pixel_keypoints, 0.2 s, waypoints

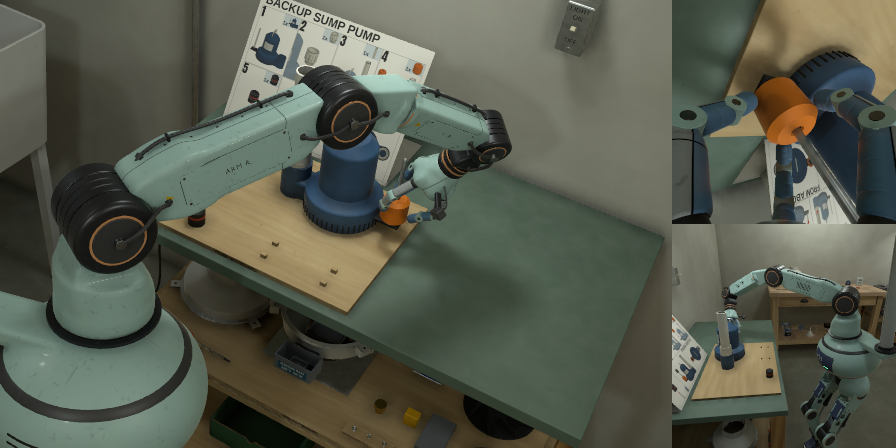R 126 -39 1725, -56 45 70, -69 -72 -9, 60, tips 0 -36 146, 33 20 148, -34 20 147. Base. Camera 1157, 11 -75 -65

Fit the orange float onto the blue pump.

R605400481581471483550425482t500495500i502501499m499500500 B500500500
